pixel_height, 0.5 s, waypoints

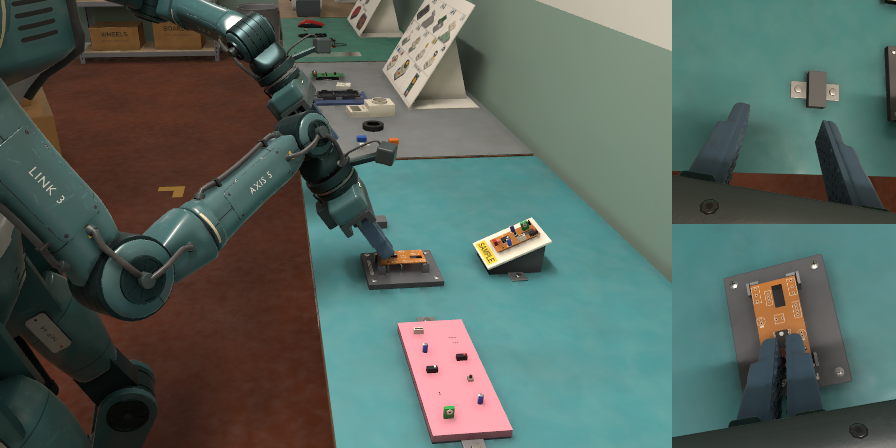R 74 450 786, 55 83 6, 9 0 -100, 6. L -9 360 987, 59 81 -3, -4 -1 -100, 50. Base. Camera 494, 0 46 89, 100 -1 0

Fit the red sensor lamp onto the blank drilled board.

R383246045500500500515 L328140133 B500500500
